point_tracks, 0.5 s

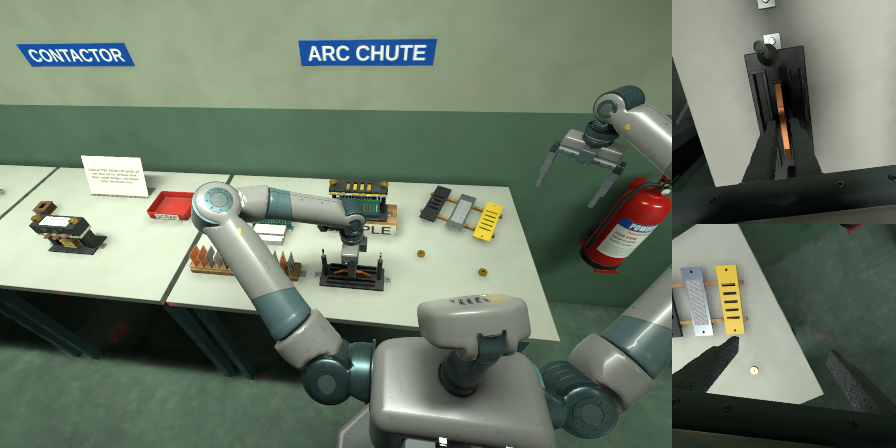R 647 -92 921, 5 68 73, 73 47 -49, 128. L 53 153 1060, 5 68 73, 13 -73 67, 18. Base. Camera 923, -6 -68 -73
0: (586.1, 155.1, 0.834)
1: (537.3, 179.8, 0.958)
2: (593.9, 202.0, 0.885)
10: (350.8, 246.7, 0.972)
11: (352.1, 265.2, 1.073)
12: (350.9, 275.0, 1.047)
base: (0.000, 0.000, 0.000)

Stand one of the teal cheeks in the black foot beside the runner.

0: (585.8, 155.0, 0.834)
1: (537.1, 179.7, 0.958)
2: (593.7, 201.9, 0.885)
10: (350.5, 240.7, 0.954)
11: (351.7, 260.0, 1.055)
12: (350.5, 269.9, 1.029)
